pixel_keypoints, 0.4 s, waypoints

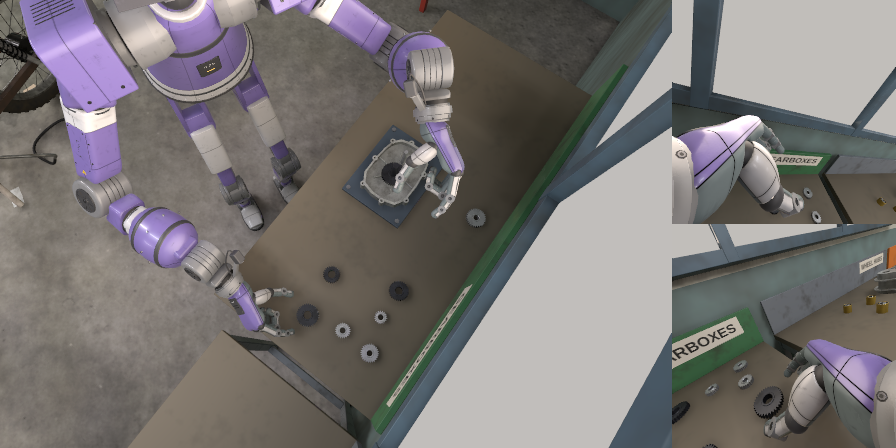R -106 199 1029, 79 13 60, 5 96 -27, 45, tips 15 6 125, 15 88 126, 6 44 74, -10 40 66. L 147 -45 819, -47 80 38, -82 -56 16, 43, tips 15 -7 124, 15 -87 125, 6 -43 74, -10 -40 66. Base. Camera 1081, -1 -27 -96

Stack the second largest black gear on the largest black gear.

R417634516464615514464654516t500506500i500493500m500500500r500501499 L619375502565446501597477500t500501500i500500500m500500500r500500499 B500500500
